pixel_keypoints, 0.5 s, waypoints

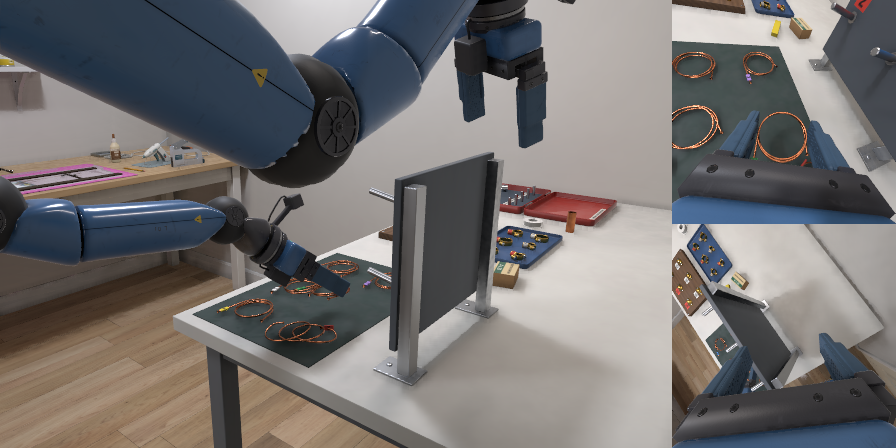R 203 -127 646, 23 79 57, 42 45 -79, 94. L -10 101 925, 74 48 48, 46 16 -87, 67. Camera 1227, 0 -96 -29

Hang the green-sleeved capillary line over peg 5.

R657200500 L443504475511557474484564464
